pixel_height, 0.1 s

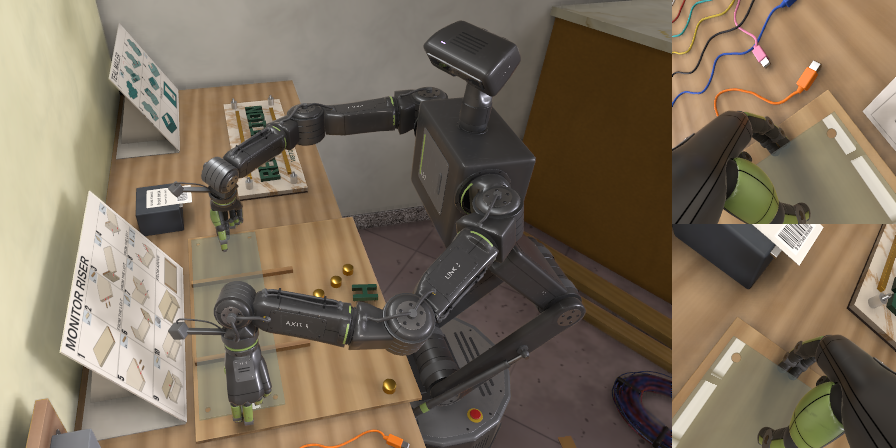R -267 946 1042, 7 94 -34, -20 35 92, 62, tips 15 9 124, 24 86 125, 6 86 126, -10 40 66, -21 39 60. L -169 947 606, -8 94 34, -21 -35 91, 62, tips 15 -9 124, 24 -86 125, 7 -86 126, -10 -40 66, -21 -39 59. Base. Camera 984, 1 65 76, 100 -1 0

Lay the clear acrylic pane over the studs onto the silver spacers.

R223240037499500500497t500501500i500496500m500497499r500500500l500500500 L240392038501500500497t500500500i500504500m500503500r500500500l500500500 B500500500
